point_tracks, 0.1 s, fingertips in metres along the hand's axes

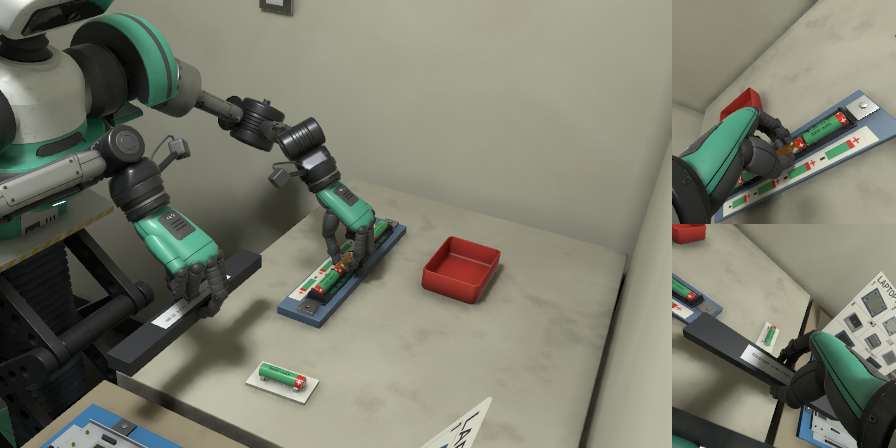R -189 103 906, -7 87 49, 89 28 -37, 30, tips 15 22 124, 23 67 126, 6 67 125, -10 43 55, -22 42 51. L 15 65 1155, -7 87 49, -89 -28 36, 11, tips 14 -32 124, 23 -58 126, 5 -59 125, -10 -40 61, -21 -39 55. Base. Camera 651, 6 -87 -48
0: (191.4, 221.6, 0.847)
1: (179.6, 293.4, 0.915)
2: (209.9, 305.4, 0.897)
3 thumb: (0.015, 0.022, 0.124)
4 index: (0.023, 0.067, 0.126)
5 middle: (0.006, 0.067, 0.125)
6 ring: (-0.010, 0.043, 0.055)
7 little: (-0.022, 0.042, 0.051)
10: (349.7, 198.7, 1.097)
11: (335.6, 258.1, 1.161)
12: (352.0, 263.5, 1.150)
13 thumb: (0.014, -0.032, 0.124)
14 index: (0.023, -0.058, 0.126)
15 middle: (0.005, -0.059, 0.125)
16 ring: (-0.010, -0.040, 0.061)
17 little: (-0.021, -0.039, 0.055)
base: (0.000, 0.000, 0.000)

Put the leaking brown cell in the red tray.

0: (191.6, 221.1, 0.848)
1: (184.3, 294.7, 0.913)
2: (205.3, 303.0, 0.900)
3 thumb: (0.017, 0.050, 0.116)
4 index: (0.022, 0.052, 0.121)
5 middle: (0.006, 0.054, 0.120)
6 ring: (-0.011, 0.044, 0.055)
10: (350.3, 192.6, 1.092)
11: (339.1, 253.6, 1.154)
12: (349.9, 257.1, 1.147)
13 thumb: (0.023, -0.081, 0.094)
14 index: (0.019, -0.032, 0.113)
15 middle: (0.005, -0.036, 0.111)
16 ring: (-0.010, -0.040, 0.059)
17 little: (-0.020, -0.040, 0.054)
